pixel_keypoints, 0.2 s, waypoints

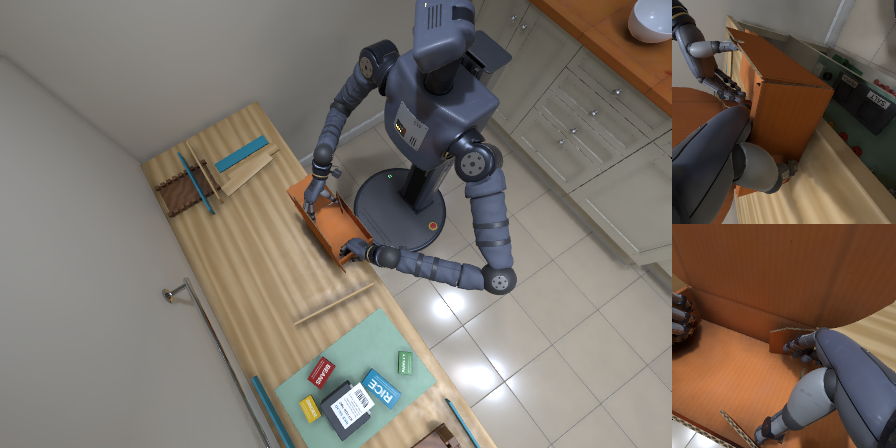R -47 -51 1234, 36 63 69, -77 61 -16, 96, tips 15 -12 123, 21 102 125, 4 102 125, -13 102 122, -28 100 105. L 52 124 1194, -43 55 72, 44 82 -36, 3, tips 16 -36 123, 20 -56 124, 4 -54 124, -12 -51 121, -27 -52 109. Base. Camera 1995, -5 -31 -95

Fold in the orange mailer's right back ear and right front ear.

R468436508493457507471481509t500499500i500501500m500504500r500500500l500502498 L529526508514552509512548506t502472487i500515494m500505497r500503498l500501500 B500500500
